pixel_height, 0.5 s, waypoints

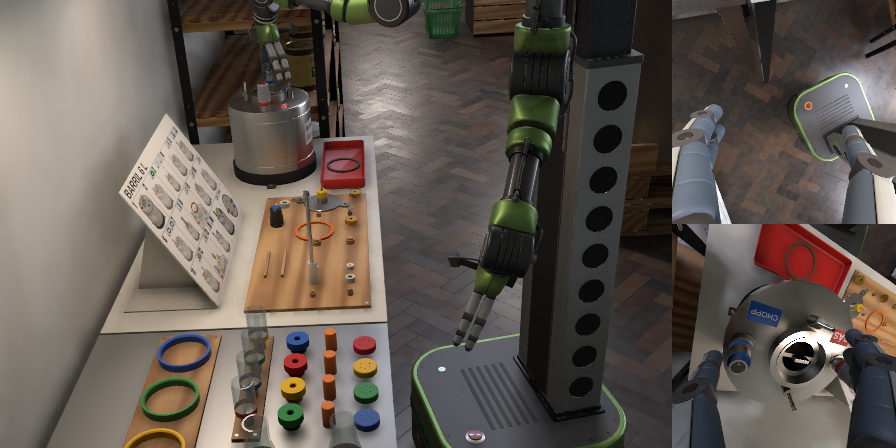R -201 623 2017, 11 96 -24, 40 -26 -88, 126, tips 0 -78 144, 12 74 146, -12 74 147. L 206 856 1218, -26 94 22, 36 -12 93, 126, tips 0 75 145, 12 -74 147, -12 -74 147. Base. Camera 868, -3 47 88, 100 6 0

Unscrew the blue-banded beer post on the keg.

R273075246501507500483t500515501i500487500m500488500 L473313012 B500500500
